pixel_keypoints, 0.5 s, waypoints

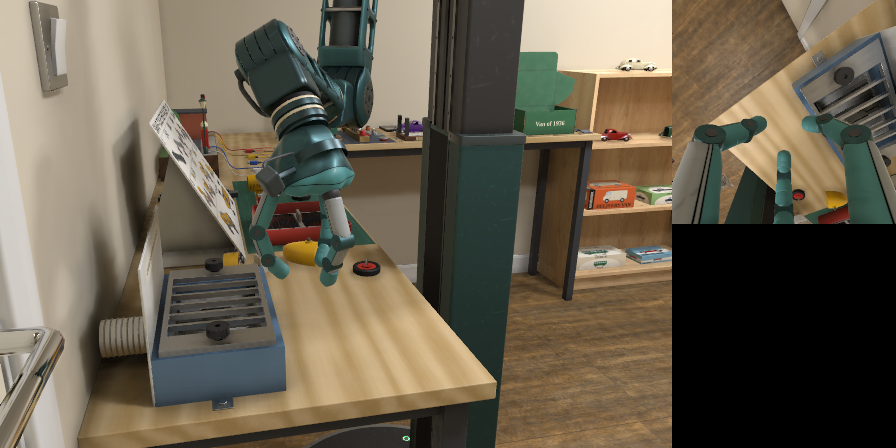R -29 47 679, 0 95 31, -62 -24 75, 48, tips 0 -32 153, 28 16 152, -28 16 153. Base. Camera 401, 0 -95 -30

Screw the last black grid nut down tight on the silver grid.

done
